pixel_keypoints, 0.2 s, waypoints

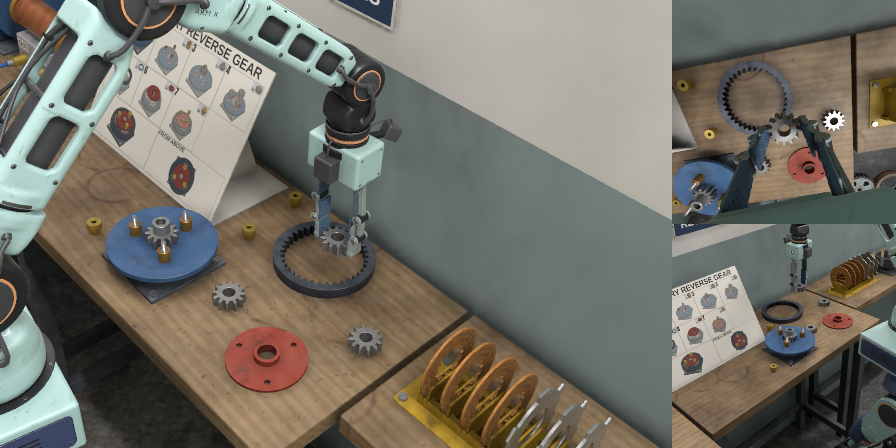R 3 15 1247, -7 77 64, 75 46 -47, 52. Base. Camera 934, 7 -77 -64

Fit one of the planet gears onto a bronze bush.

R473406509455485507483512511 B500500500
